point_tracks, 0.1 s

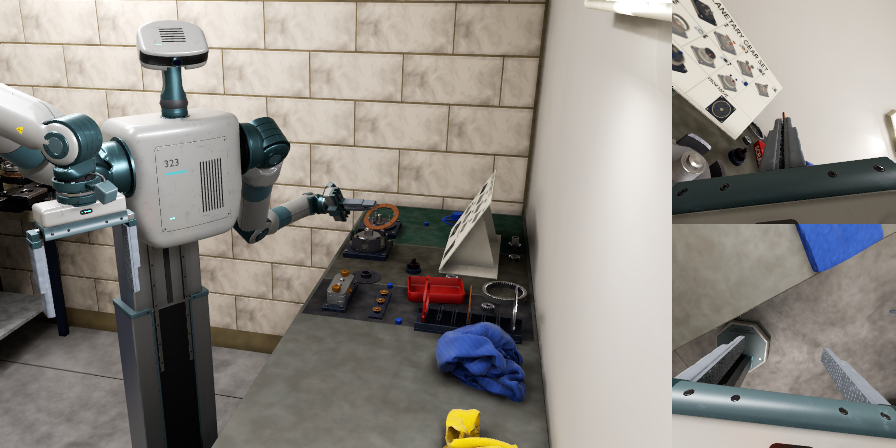R -397 117 1035, -1 94 34, -75 22 -62, 128. L 127 -65 2185, 87 3 -49, -33 -70 -64, 3. Base. Camera 880, 1 -94 -34
0: (82.1, 225.7, 0.993)
1: (134.8, 281.9, 1.080)
2: (44.9, 308.3, 0.989)
10: (341.2, 203.6, 2.244)
11: (370.7, 201.8, 2.178)
12: (372.6, 206.5, 2.193)
base: (0.000, 0.000, 0.000)

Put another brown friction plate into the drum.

0: (82.2, 225.8, 0.993)
1: (134.8, 282.0, 1.080)
2: (44.8, 308.4, 0.989)
10: (331.0, 204.1, 2.300)
11: (361.8, 200.7, 2.251)
12: (363.0, 205.3, 2.263)
